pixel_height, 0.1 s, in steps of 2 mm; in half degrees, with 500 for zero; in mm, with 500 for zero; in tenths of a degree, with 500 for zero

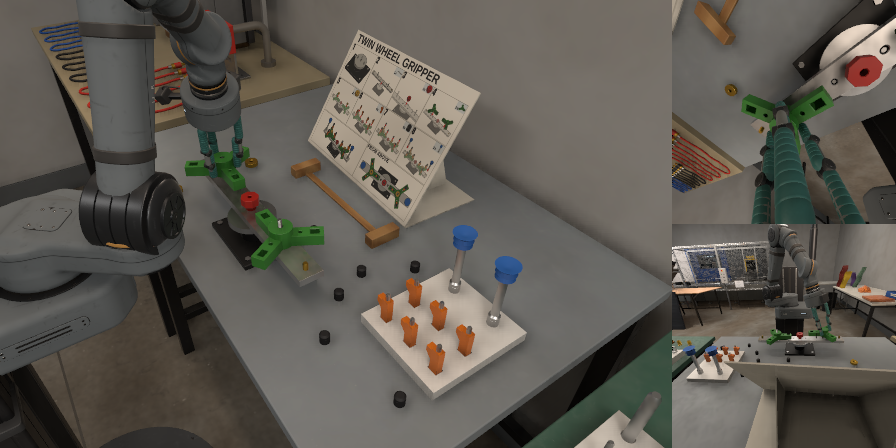R -235 551 896, -8 94 32, 55 31 -77, 46. Base. Camera 1523, 0 63 78, 100 0 0

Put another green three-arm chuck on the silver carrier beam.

R221161484500500500484
